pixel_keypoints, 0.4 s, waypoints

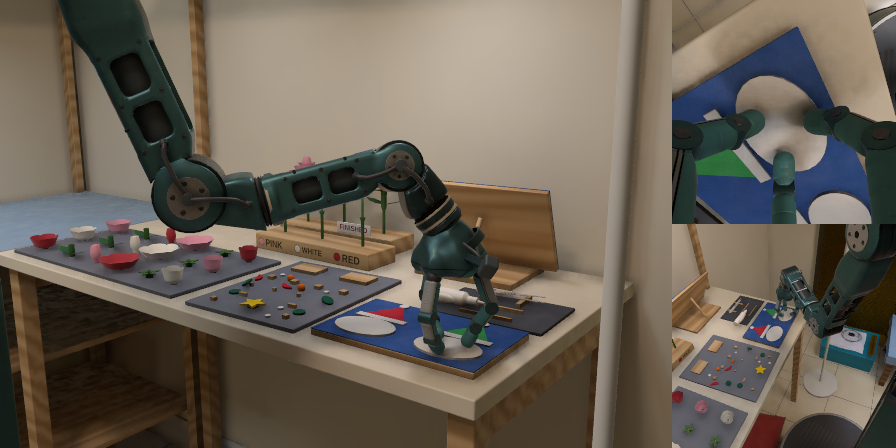R 151 152 967, 2 98 21, -99 -1 12, 35, tips 0 -26 152, 22 13 152, -22 13 152. Base. Camera 387, -2 -98 -21

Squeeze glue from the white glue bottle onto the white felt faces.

R611504500632633499588631500t500500501i501500500m499501501 B500500500
